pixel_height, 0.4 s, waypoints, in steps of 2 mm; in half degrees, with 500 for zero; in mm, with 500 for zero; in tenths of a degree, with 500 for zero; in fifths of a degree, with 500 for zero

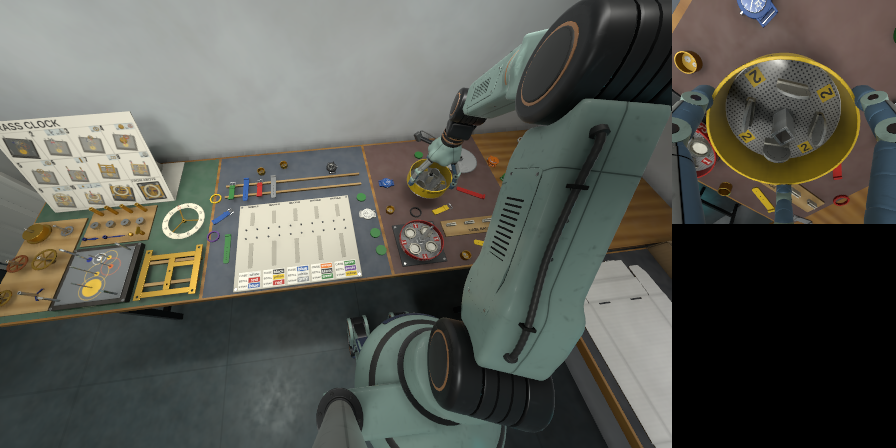R 321 598 494, 0 100 2, 92 -1 40, 134, tips 0 -75 147, 65 37 148, -65 37 147. Base. Head -6 63. Camera 1510, 0 89 46, 100 0 0

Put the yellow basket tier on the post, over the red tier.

R439197490499482500485t500513502i483490504m518490503
